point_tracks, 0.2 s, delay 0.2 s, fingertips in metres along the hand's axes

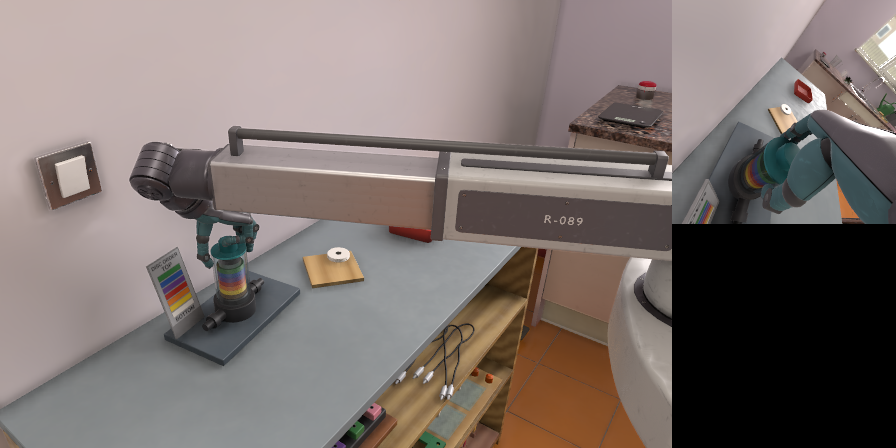R -196 51 1003, 1 87 49, 71 -36 61, 66, tips 15 7 122, 24 89 123, 6 87 123, -8 31 78, -18 32 70. Base. Camera 1535, -1 -87 -48
0: (219.5, 191.6, 0.944)
1: (207.0, 260.5, 0.977)
2: (246.1, 242.1, 1.029)
3 thumb: (0.015, 0.007, 0.122)
4 index: (0.024, 0.089, 0.123)
5 middle: (0.006, 0.087, 0.123)
6 ring: (-0.008, 0.031, 0.078)
7 little: (-0.018, 0.032, 0.070)
base: (0.000, 0.000, 0.000)

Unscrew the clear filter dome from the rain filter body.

0: (219.3, 191.8, 0.944)
1: (209.7, 259.3, 0.981)
2: (243.2, 243.6, 1.025)
3 thumb: (0.015, 0.020, 0.121)
4 index: (0.024, 0.085, 0.124)
5 middle: (0.007, 0.081, 0.122)
6 ring: (-0.008, 0.030, 0.076)
